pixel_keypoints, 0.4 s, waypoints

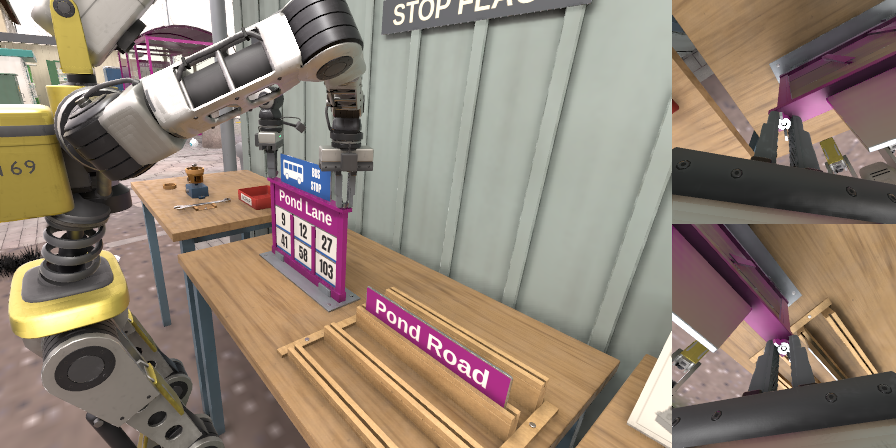R 19 -51 792, -3 94 35, 99 -3 16, 14. L -187 -152 1047, -2 94 34, -5 34 -94, 13. Base. Camera 493, 3 -94 -35

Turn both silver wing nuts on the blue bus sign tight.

R509383499494465494520464504 L435359500434425487438419512 B500500500
